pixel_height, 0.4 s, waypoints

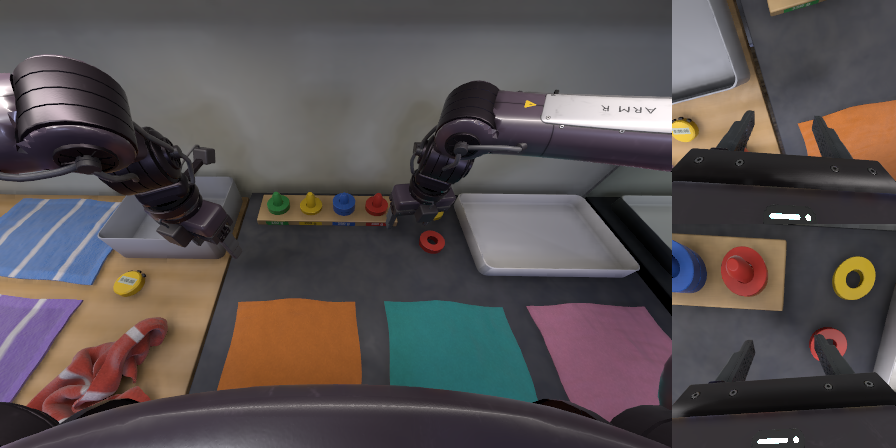R 166 448 354, -3 98 17, 99 0 13, 75. L -225 391 253, 3 100 9, 94 0 -34, 73. Base. Head 0 52. Camera 522, 0 79 61, 100 0 0

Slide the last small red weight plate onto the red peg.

R436228063500504499500 L216244132500500500500 B500500500 E499500
